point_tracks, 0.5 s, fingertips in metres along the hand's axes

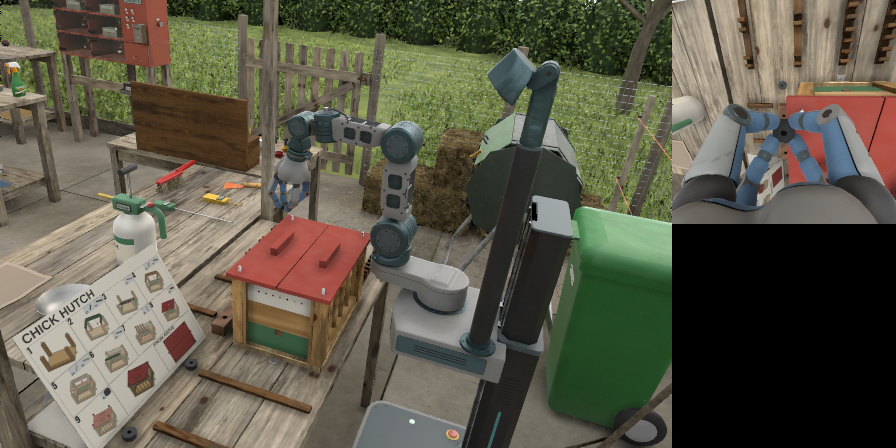R -155 -63 1547, -24 82 51, 36 57 -74, 23, tips 0 -21 155, 21 0 156, 0 21 155, -21 0 156. Base. Camera 950, 8 -89 -45
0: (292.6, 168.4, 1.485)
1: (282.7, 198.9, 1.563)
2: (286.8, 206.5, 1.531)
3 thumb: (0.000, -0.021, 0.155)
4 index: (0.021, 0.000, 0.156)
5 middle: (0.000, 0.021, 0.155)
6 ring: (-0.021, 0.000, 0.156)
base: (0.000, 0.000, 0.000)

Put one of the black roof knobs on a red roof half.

0: (298.0, 173.4, 1.483)
1: (289.1, 205.4, 1.554)
2: (291.9, 210.3, 1.534)
3 thumb: (0.000, 0.000, 0.144)
4 index: (-0.012, 0.000, 0.134)
5 middle: (0.000, -0.012, 0.134)
6 ring: (0.013, 0.000, 0.134)
